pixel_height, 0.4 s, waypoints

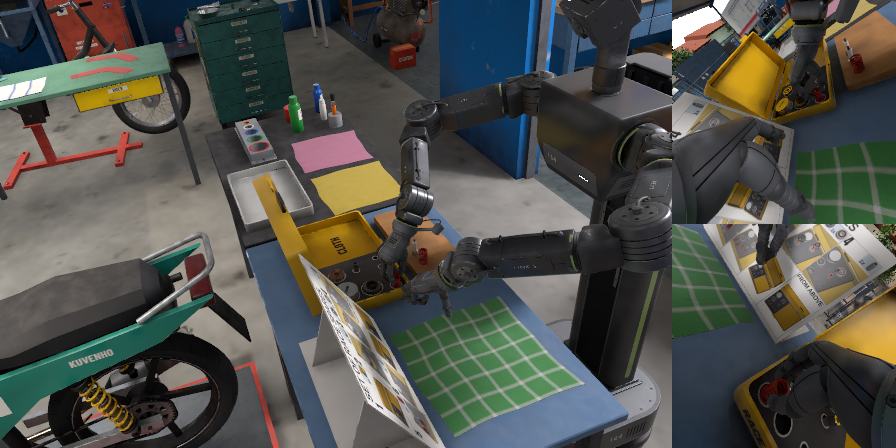R 44 937 1087, -1 100 2, -75 1 -66, 17, tips 13 23 104, 20 53 105, 6 54 105, -8 36 47, -19 35 42. L 104 868 899, -2 100 1, 81 2 -59, 81, tips 13 9 104, 20 -88 105, 6 -88 105, -8 -34 56, -18 -33 51. Base. Camera 993, -7 57 82, 99 12 0

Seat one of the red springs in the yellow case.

R395277048498500500486t499510498i500498499m500493497r500500500l500500500 L428304125500500499500t500499500i500501500m500500500r500500500l501500501 B500500500
